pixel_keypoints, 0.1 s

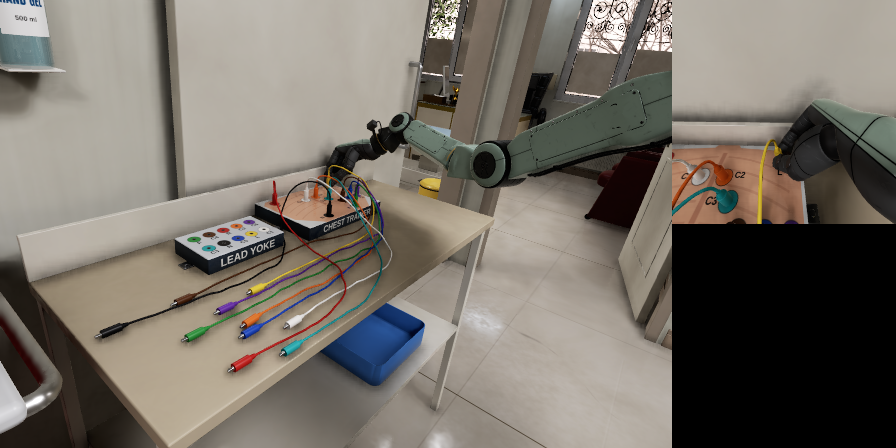R -15 -134 1216, -55 83 1, -57 -38 72, 0, tips 20 44 148, 22 68 150, 8 54 76, -14 51 68. Base. Camera 424, 9 -91 -40

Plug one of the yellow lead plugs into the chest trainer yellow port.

R515390505496441505492438505t504536484i506465482m500500500r500500500 B500500500
